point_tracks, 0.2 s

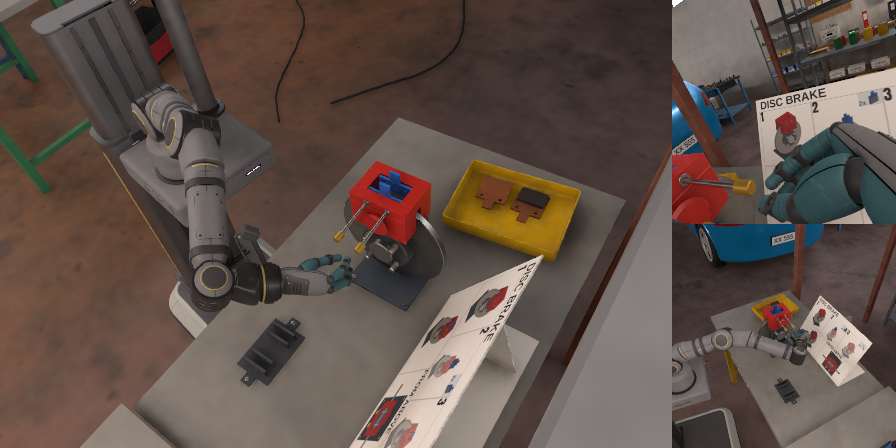R 8 63 890, 58 -35 74, 80 41 -44, 5, tips 13 31 105, 18 48 106, 3 48 106. Base. Camera 993, -12 -62 -77
0: (294.0, 291.9, 0.802)
1: (333.7, 257.1, 0.896)
2: (345.4, 263.5, 0.885)
3: (0.013, 0.031, 0.105)
4: (0.018, 0.048, 0.106)
5: (0.003, 0.048, 0.106)
base: (0.000, 0.000, 0.000)

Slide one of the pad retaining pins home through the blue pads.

0: (295.0, 294.0, 0.809)
1: (334.3, 259.4, 0.902)
2: (346.1, 265.8, 0.891)
4: (0.018, 0.049, 0.106)
